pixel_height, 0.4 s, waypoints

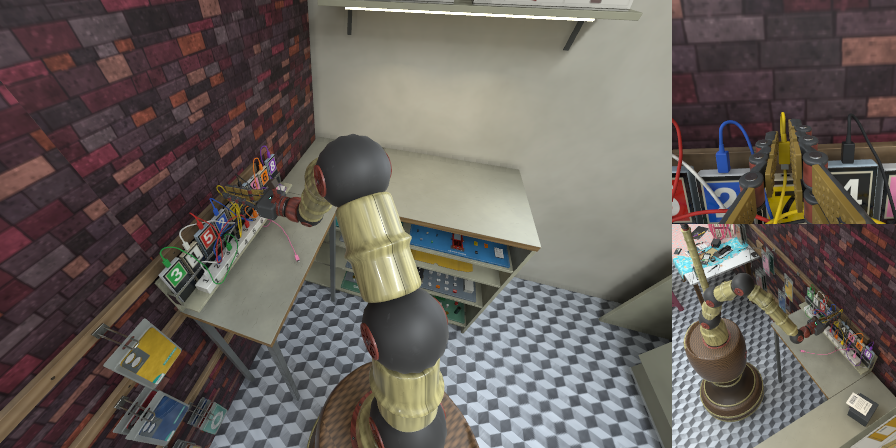R -339 536 657, -95 -1 31, 31 0 95, 11. Base. Camera 766, 0 72 70, 100 0 0

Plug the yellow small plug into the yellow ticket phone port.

R230193229503497509489 B500500500
